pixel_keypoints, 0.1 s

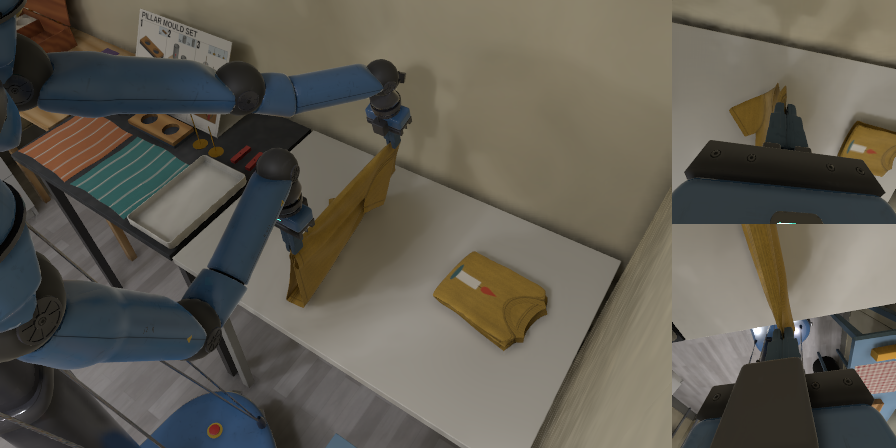R -88 45 1164, 8 65 76, 81 41 -43, 3. L 142 -206 1359, 21 47 86, 80 42 -43, 4. Base. Camera 1129, -6 -66 -75

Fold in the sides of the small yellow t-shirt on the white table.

R450473497454527497460533499 L550327500559375501553372499 B500500500
